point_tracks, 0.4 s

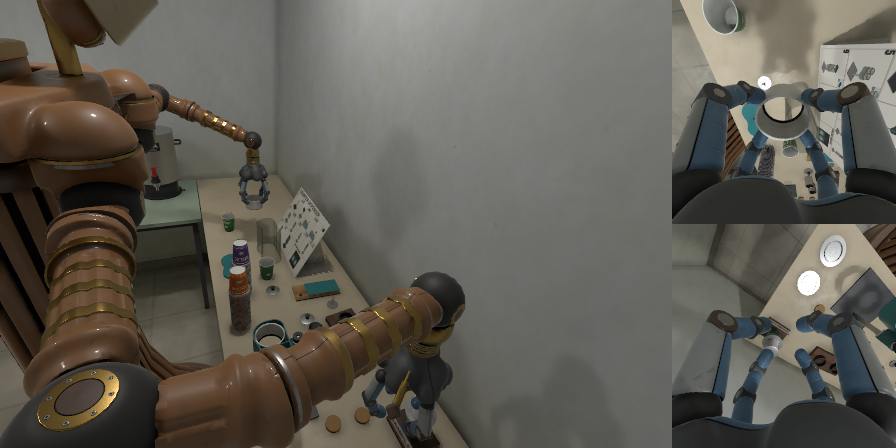R 125 357 612, -10 86 49, -25 -50 83, 56, tips 0 -38 179, 37 0 179, 1 38 179, -38 0 179. L -403 -129 1532, -10 87 49, 46 -39 79, 77, tips 0 46 179, 48 0 178, 0 -50 178, -48 0 178. Base. Camera 948, 10 -86 -50
0: (411.8, 365.6, 0.552)
1: (407.0, 424.4, 0.580)
2: (390.6, 386.3, 0.643)
3: (0.000, -0.038, 0.179)
4: (0.037, 0.000, 0.179)
5: (0.001, 0.038, 0.179)
6: (-0.038, 0.000, 0.179)
10: (252.6, 173.9, 1.474)
11: (259.7, 193.8, 1.571)
12: (246.5, 200.1, 1.494)
13: (0.000, 0.046, 0.179)
14: (0.048, 0.000, 0.178)
15: (0.000, -0.050, 0.178)
16: (-0.048, 0.000, 0.178)
base: (0.000, 0.000, 0.000)

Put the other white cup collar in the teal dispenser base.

0: (411.9, 365.8, 0.552)
1: (407.1, 424.6, 0.580)
2: (390.7, 386.4, 0.643)
4: (0.038, 0.000, 0.179)
10: (254.6, 173.5, 1.361)
11: (261.4, 196.0, 1.450)
12: (248.2, 201.2, 1.386)
13: (0.000, 0.038, 0.176)
14: (0.036, 0.001, 0.175)
15: (0.000, -0.037, 0.175)
16: (-0.038, 0.000, 0.175)
